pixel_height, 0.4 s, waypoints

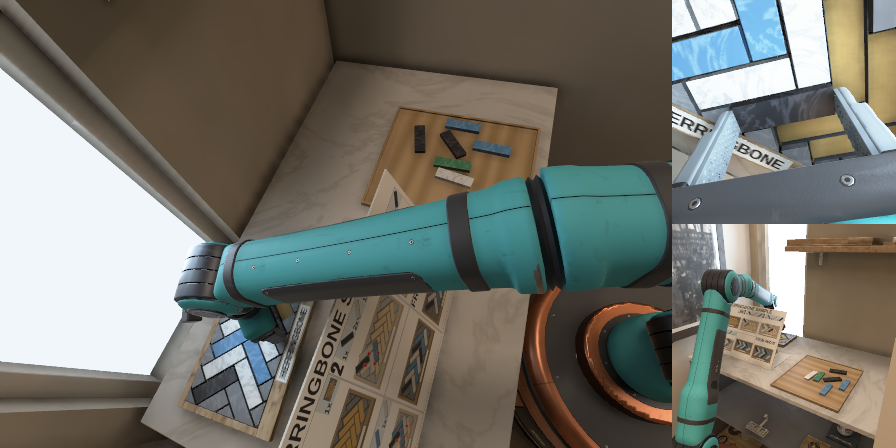R -216 612 136, 0 100 0, -48 0 88, 80. Base. Camera 649, -13 88 47, 99 14 0

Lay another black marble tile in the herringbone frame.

R269316036500500500510 B500500500
